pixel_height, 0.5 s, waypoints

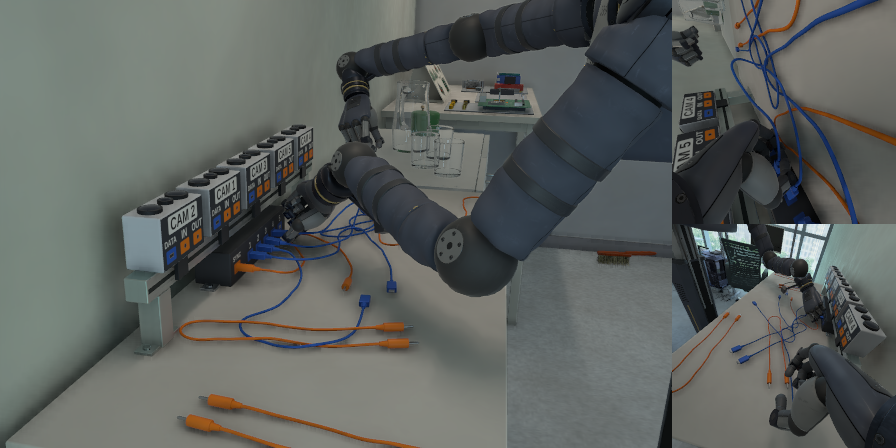R 95 298 1437, 40 91 -13, -32 0 -95, 16, tips 17 25 106, 17 69 108, 7 44 74, -10 40 66, -22 39 59. L -90 384 1088, -76 65 0, -15 -18 -97, 0, tips 22 -40 103, 20 -50 106, 6 -45 63, -10 -43 56, -22 -42 51. Base. Camera 397, 0 31 95, 100 -1 0

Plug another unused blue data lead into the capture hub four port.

R375152097500500500499t499500500i500501501m500500500r500500500l500500500 L284239014500500500500t497499501i500501500m500500503r500501501l500500500 B500500500
